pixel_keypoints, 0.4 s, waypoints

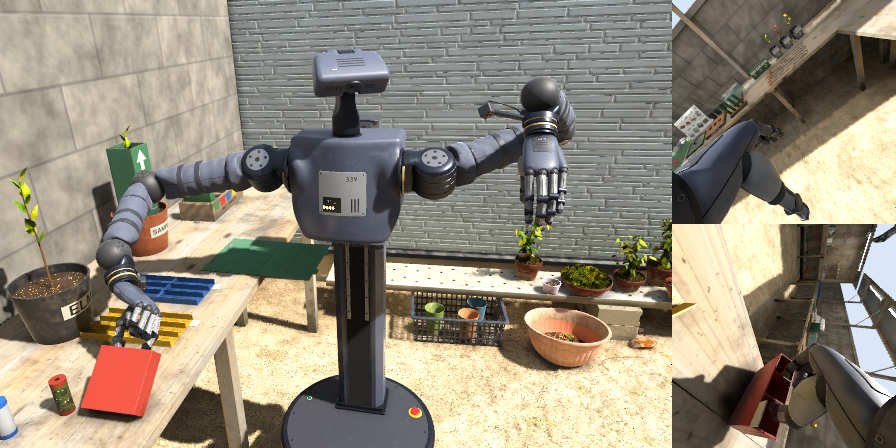R -415 255 965, -13 89 -45, 98 5 -19, 23, tips 15 19 124, 15 70 125, 7 44 71, -10 40 63, -21 40 57. L 371 -33 917, 4 92 39, 22 -38 90, 96, tips 15 12 123, 21 -106 124, 4 -106 125, -13 -107 122, -28 -104 102. Base. Camera 688, -4 -92 -39

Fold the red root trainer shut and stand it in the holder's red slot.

R307599473286685485299687488t499507499i501494499m500500498r500501498l500500499 L697382500 B500500500
